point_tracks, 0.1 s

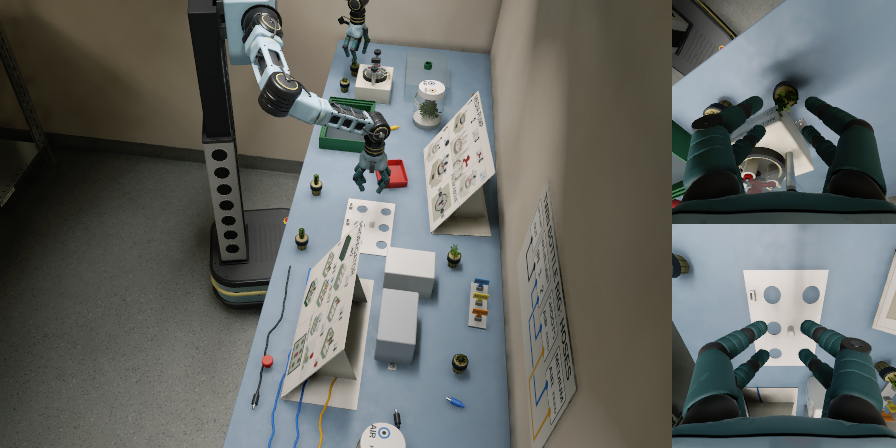R 109 -122 1923, -2 70 71, 99 12 -8, 34, tips 19 -25 131, 19 25 131, -19 25 131, -19 -25 131. L 81 -699 2532, -2 70 72, 62 -55 56, 43, tips 19 29 131, 19 -29 131, -19 -30 131, -19 30 131. Base. Camera 1425, 2 -70 -71
0: (372.9, 153.4, 1.837)
1: (361.6, 182.7, 1.925)
2: (378.9, 184.6, 1.921)
3: (0.019, -0.025, 0.131)
4: (0.019, 0.025, 0.131)
5: (-0.019, 0.025, 0.131)
6: (-0.019, -0.025, 0.131)
10: (356.3, 24.0, 2.446)
11: (359.5, 48.3, 2.550)
12: (350.3, 54.4, 2.515)
13: (0.019, 0.029, 0.131)
14: (0.019, -0.029, 0.131)
15: (-0.019, -0.030, 0.131)
16: (-0.019, 0.030, 0.131)
base: (0.000, 0.000, 0.000)

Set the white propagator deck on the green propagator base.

0: (375.1, 161.3, 1.835)
1: (363.8, 190.1, 1.923)
2: (381.1, 192.1, 1.919)
4: (0.019, 0.024, 0.131)
5: (-0.019, 0.024, 0.131)
10: (355.9, 28.4, 2.464)
11: (359.2, 52.3, 2.568)
12: (350.0, 58.5, 2.532)
14: (0.019, -0.030, 0.131)
